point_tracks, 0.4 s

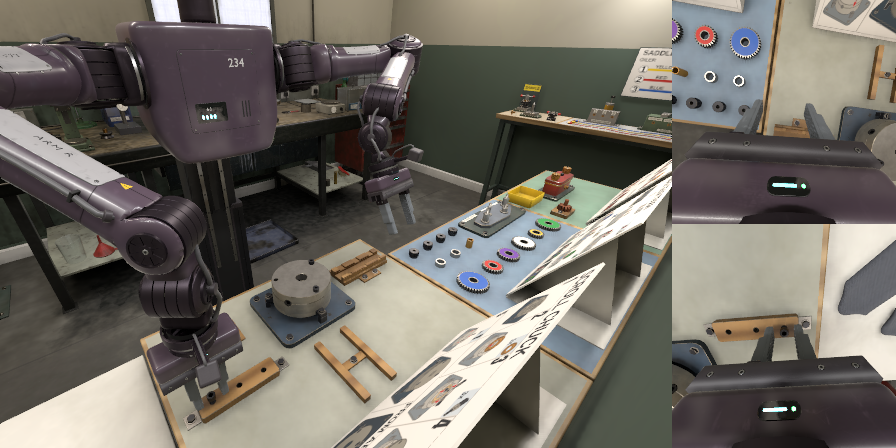R -195 260 498, -1 87 50, -77 31 -56, 29. L 154 0 755, 31 94 14, -73 33 -60, 60. Base. Camera 1375, 1 -87 -49
0: (192.7, 337.6, 0.438)
1: (224.3, 382.1, 0.511)
2: (193.4, 401.1, 0.484)
10: (385.6, 173.9, 0.738)
11: (389.8, 228.9, 0.731)
12: (410.5, 217.5, 0.779)
base: (0.000, 0.000, 0.000)

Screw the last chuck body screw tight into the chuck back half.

0: (192.5, 337.6, 0.438)
1: (215.4, 387.5, 0.503)
2: (202.6, 395.3, 0.492)
